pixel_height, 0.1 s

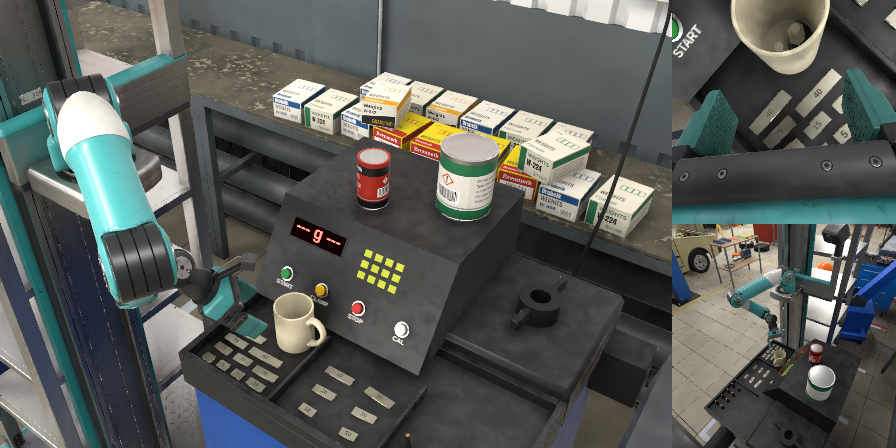R -170 920 968, 68 71 19, 27 0 -96, 94. Camera 1021, 0 59 80, 100 1 0

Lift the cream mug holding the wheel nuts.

R256312093
